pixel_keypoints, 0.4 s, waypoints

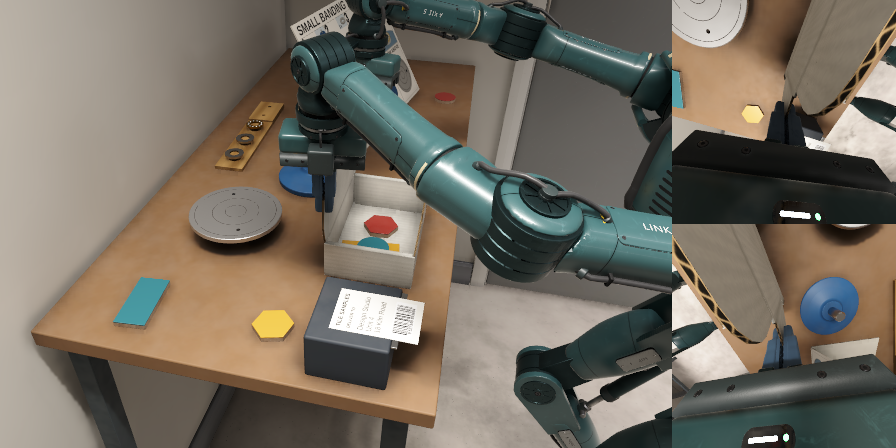R 45 -183 1010, -4 85 53, -93 -23 29, 2. L -16 -31 803, 0 76 65, 100 6 -7, 2. Base. Camera 609, 1 -81 -59

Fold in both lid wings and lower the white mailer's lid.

R536247494535352492523344499 L498356501504464505486467497 B500500500
